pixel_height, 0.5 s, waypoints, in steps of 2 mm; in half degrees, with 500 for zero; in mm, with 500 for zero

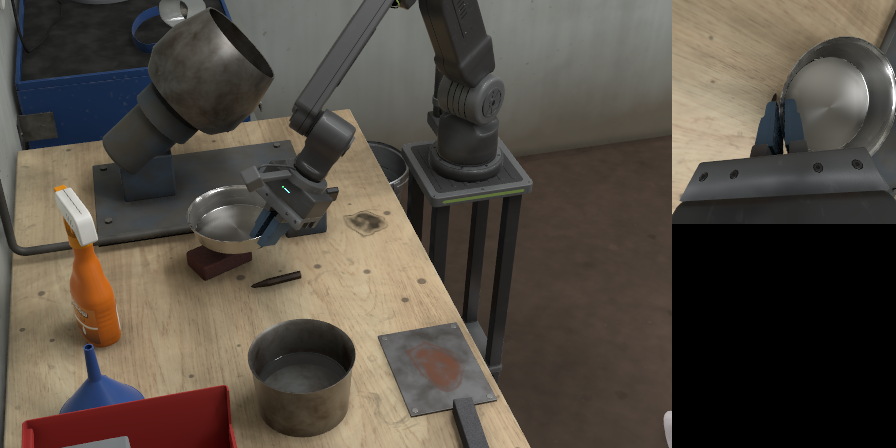R -110 836 1143, -54 83 -14, -68 -33 65, 7. Camera 1835, 0 58 81, 100 1 0

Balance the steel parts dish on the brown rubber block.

R243245487500506500493
